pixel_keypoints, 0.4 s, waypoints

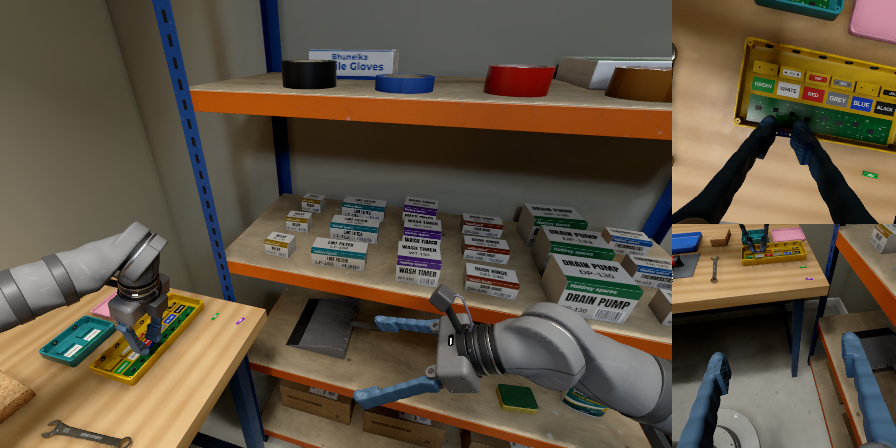R 63 221 515, -78 30 55, 32 -57 76, 124. L -397 247 654, -25 81 54, 25 -48 84, 16. Camera 602, 0 -87 -50

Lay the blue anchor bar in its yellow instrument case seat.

R607689500526762500546645500 L314569631324617614314631627
